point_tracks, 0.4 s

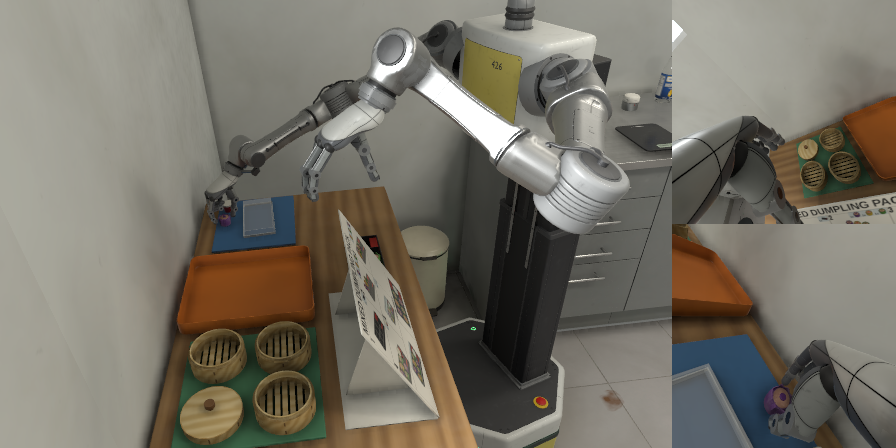R -366 -24 1687, 4 84 54, -83 33 -45, 28, tips 14 20 134, 16 82 136, 7 47 80, -11 44 71. L 10 -77 921, 6 84 55, 92 -26 29, 104, tips 9 10 133, 25 -112 135, 7 -113 135, -11 -113 131. Base. Camera 1769, -6 -84 -55
0: (217.1, 183.3, 1.622)
1: (229.9, 213.4, 1.698)
2: (216.3, 218.0, 1.676)
3: (0.014, 0.020, 0.134)
4: (0.016, 0.082, 0.136)
5: (0.007, 0.047, 0.080)
6: (-0.011, 0.044, 0.071)
10: (336.8, 116.2, 0.855)
11: (372.0, 172.0, 0.939)
12: (308.4, 188.1, 0.903)
13: (0.009, 0.010, 0.133)
14: (0.025, -0.112, 0.135)
15: (0.007, -0.113, 0.135)
16: (-0.011, -0.113, 0.131)
base: (0.000, 0.000, 0.000)

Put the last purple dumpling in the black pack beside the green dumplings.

0: (217.1, 183.3, 1.622)
1: (228.4, 213.9, 1.695)
2: (217.8, 217.6, 1.678)
3: (0.015, 0.027, 0.134)
4: (0.016, 0.074, 0.136)
10: (336.8, 116.2, 0.855)
11: (371.9, 172.0, 0.939)
12: (308.4, 188.0, 0.903)
